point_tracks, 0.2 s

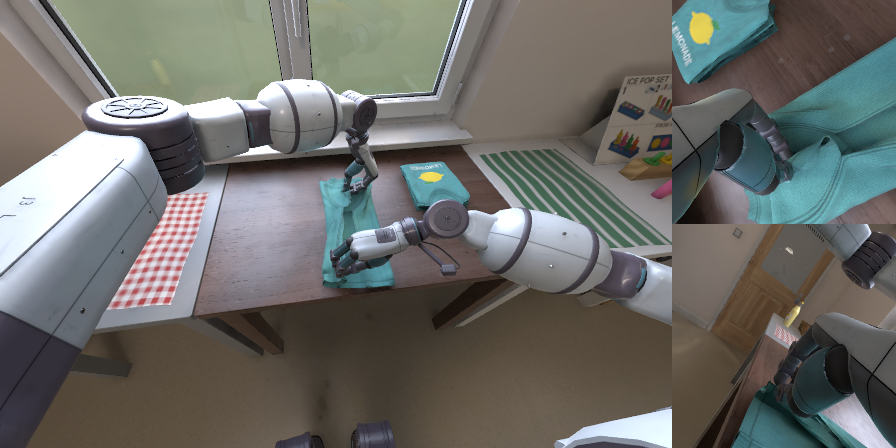R 22 114 553, -50 58 64, -86 -21 -47, 0, tips 22 53 151, 30 70 154, 6 66 152. L 44 -120 763, -50 58 64, -86 -22 -46, 0, tips 21 -51 151, 29 -69 154, 6 -67 152. Base. Head -8 52. Camera 562, 0 -62 -79
0: (373.7, 243.7, 0.475)
1: (347.5, 269.5, 0.557)
2: (340.7, 268.5, 0.548)
3: (0.022, 0.053, 0.151)
4: (0.030, 0.070, 0.154)
5: (0.006, 0.066, 0.152)
10: (368.8, 160.8, 0.686)
11: (345.4, 186.8, 0.758)
12: (350.3, 188.5, 0.767)
13: (0.021, -0.051, 0.151)
14: (0.029, -0.069, 0.154)
15: (0.006, -0.067, 0.152)
base: (0.000, 0.000, 0.000)
head: (-0.140, 0.906)

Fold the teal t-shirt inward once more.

0: (379.2, 244.1, 0.477)
1: (351.6, 269.7, 0.558)
2: (345.0, 268.7, 0.549)
3: (0.025, 0.074, 0.142)
4: (0.029, 0.054, 0.148)
5: (0.007, 0.062, 0.150)
10: (368.9, 160.8, 0.686)
11: (345.5, 186.8, 0.758)
12: (350.4, 188.5, 0.767)
13: (0.024, -0.074, 0.142)
14: (0.029, -0.052, 0.147)
15: (0.006, -0.063, 0.150)
head: (-0.141, 0.906)
